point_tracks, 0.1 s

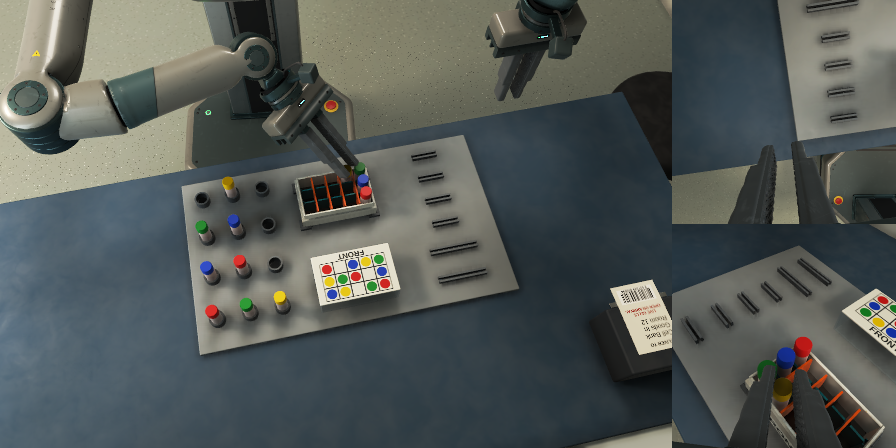R 19 -107 1049, 60 65 47, -55 76 -34, 19. L 292 -227 962, 0 42 91, -98 19 -9, 17. Base. Camera 1791, 0 -42 -91
0: (304.5, 117.1, 0.992)
1: (350.8, 157.3, 1.055)
2: (339.3, 172.6, 1.042)
10: (529.7, 38.3, 0.853)
11: (497.2, 90.7, 0.961)
12: (518.0, 87.0, 0.964)
base: (0.000, 0.000, 0.000)

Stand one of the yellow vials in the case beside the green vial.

0: (304.4, 117.2, 0.992)
1: (352.2, 155.5, 1.057)
2: (337.7, 174.7, 1.040)
10: (529.6, 38.4, 0.853)
11: (497.1, 90.8, 0.960)
12: (517.9, 87.1, 0.964)
